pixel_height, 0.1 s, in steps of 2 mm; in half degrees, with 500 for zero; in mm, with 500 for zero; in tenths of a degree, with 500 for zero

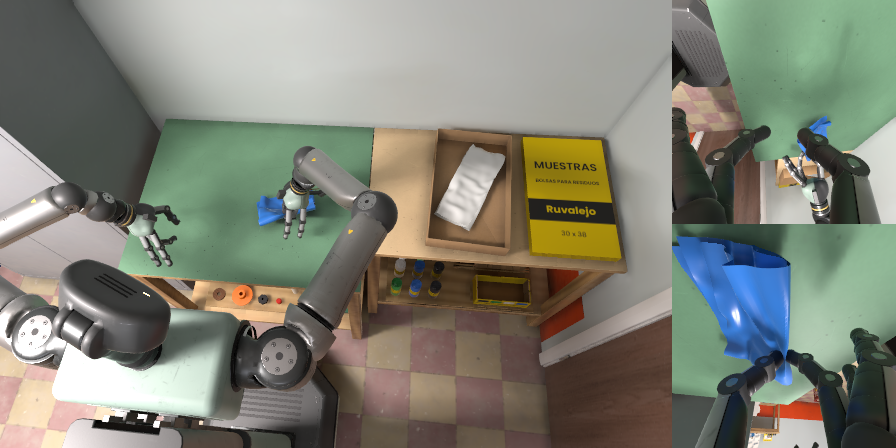R -237 1266 645, -40 91 -9, 30 4 -95, 0, tips 0 -9 146, 23 80 144, 0 7 149, -23 77 145. L -553 1178 555, 43 89 12, 9 -18 98, 30, tips 0 25 145, 23 -102 129, 0 -23 147, -23 -102 129. Base. Camera 2150, -6 90 43, 100 6 0

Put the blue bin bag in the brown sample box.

R284207451503500501500t500515493i500497501m500477488r500500500 L172229486500500500499t500500500i500500500m500500500r500500500 B500500500
